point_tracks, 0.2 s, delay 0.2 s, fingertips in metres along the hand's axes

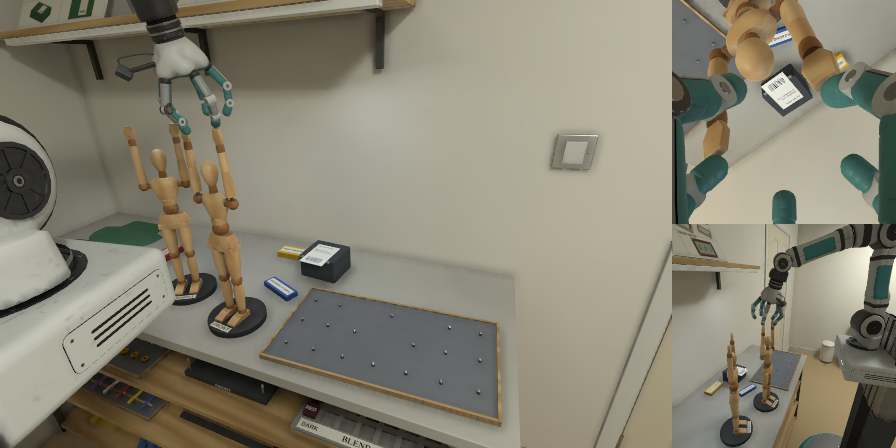R -277 -222 745, 18 77 61, 45 -62 65, 82, tips 0 -49 147, 46 -14 147, 29 40 147, -28 40 147, -46 -14 146. Camera 600, -4 -91 -41
0: (175.7, 55.0, 0.672)
1: (184.0, 126.9, 0.712)
2: (217.9, 106.1, 0.778)
3 thumb: (0.000, -0.049, 0.147)
4 index: (0.046, -0.014, 0.147)
5 middle: (0.029, 0.040, 0.147)
6 ring: (-0.028, 0.040, 0.147)
7 little: (-0.046, -0.014, 0.146)

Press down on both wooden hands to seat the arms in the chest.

0: (176.8, 56.0, 0.673)
1: (183.8, 128.6, 0.711)
2: (219.8, 106.4, 0.781)
3 thumb: (0.000, -0.054, 0.147)
4 index: (0.053, -0.018, 0.146)
5 middle: (0.032, 0.044, 0.147)
6 ring: (-0.031, 0.044, 0.147)
7 little: (-0.053, -0.018, 0.146)
